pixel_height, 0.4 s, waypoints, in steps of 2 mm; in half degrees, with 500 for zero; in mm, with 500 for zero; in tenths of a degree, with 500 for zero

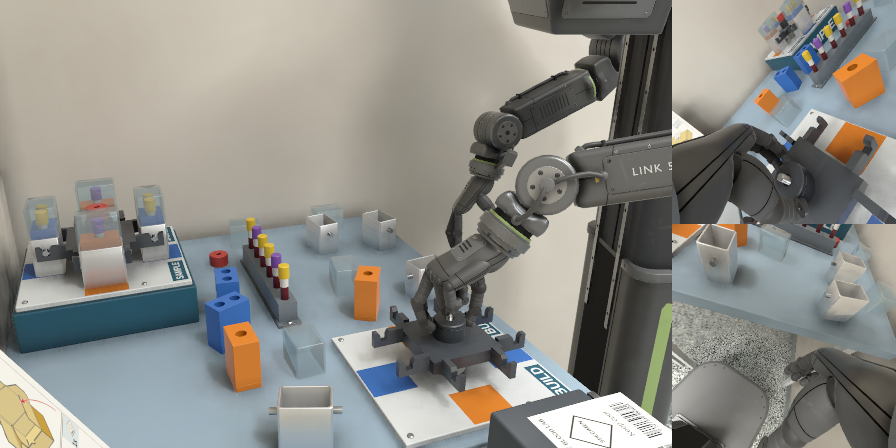R 273 449 1083, 38 90 -22, -92 39 0, 81, tips 13 -10 103, 18 89 104, 3 90 105, -11 90 102, -24 88 86. L 139 392 684, -1 100 0, 99 1 11, 37, tips 13 -13 104, 20 -63 105, 6 -63 105, -9 -36 47, -18 -35 43. Base. Camera 1287, 0 36 93, 100 0 0

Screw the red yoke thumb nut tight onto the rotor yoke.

R482238419500500500500t500500500 L408274468500513500516t500508500i500492500m500492500r500502506l501502504 B500500500
